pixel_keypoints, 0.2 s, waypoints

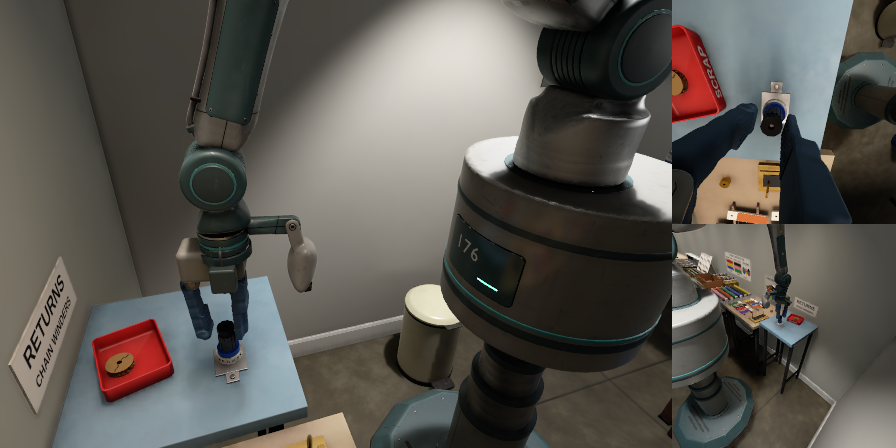R -150 155 590, -2 87 49, 99 -4 11, 34. Base. Camera 496, 3 -87 -49

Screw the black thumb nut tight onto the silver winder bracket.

R390551510381659491415637527
